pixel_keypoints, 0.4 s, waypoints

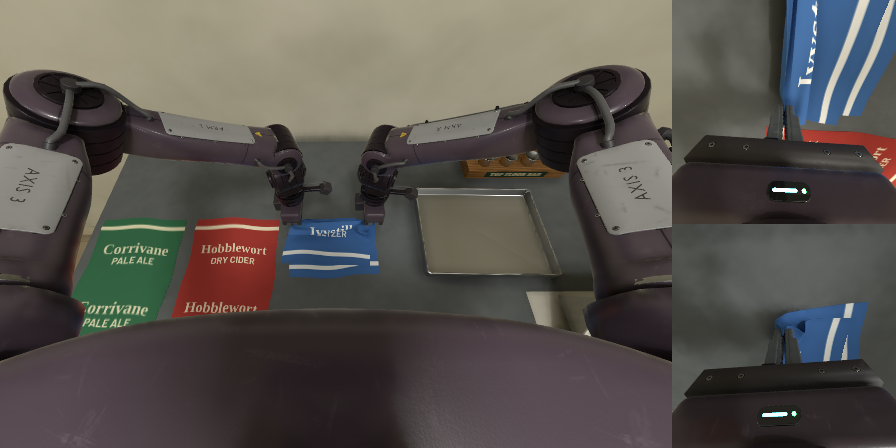R 94 -11 769, 0 47 88, 1 88 -47, 4. L -111 -12 768, 0 47 88, 1 88 -47, 3. Base. Head 0 62. Camera 730, 0 -47 -89

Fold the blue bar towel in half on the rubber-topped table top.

R535453544530481540531495536 L457453544461495536462481540 B500500500 E501500
